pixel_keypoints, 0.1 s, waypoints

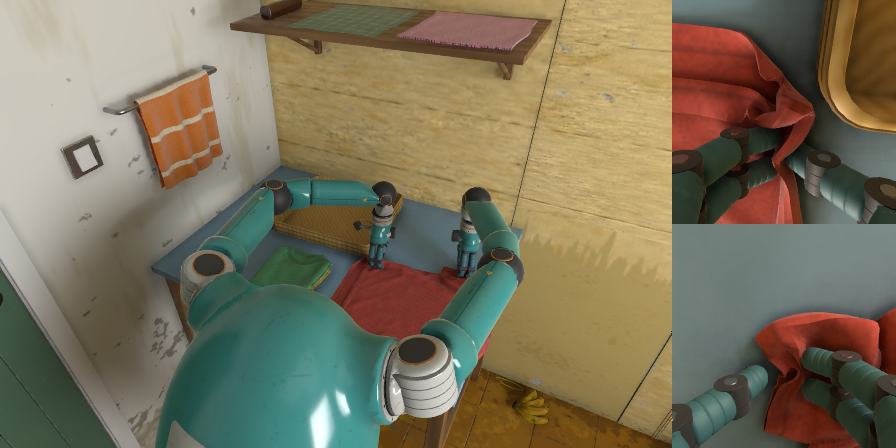R 369 131 1334, -1 82 57, -6 57 -82, 22, tips 0 -20 146, 12 20 147, -12 19 147. L 130 115 1375, 0 84 54, 41 -49 77, 3, tips 0 9 143, 12 -11 145, -12 -11 145. Base. Camera 1718, -4 -80 -60

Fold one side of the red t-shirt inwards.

R631517501624562494624569508t500524488i500481492m500480492 L544508501544552505539561499t500507502i500495502m500496502 B500500500
